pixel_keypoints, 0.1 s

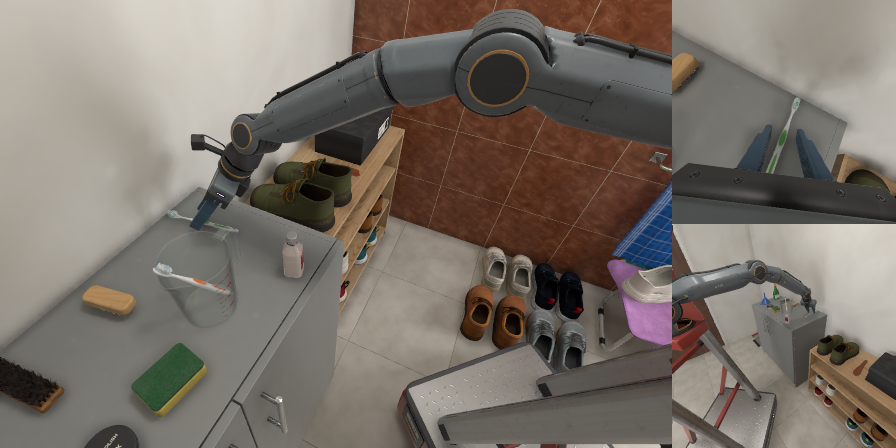R -312 -19 856, -60 55 58, 5 -70 71, 45. Camera 1427, 4 -71 -70

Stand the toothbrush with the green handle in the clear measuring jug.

R387441504360503503369474503
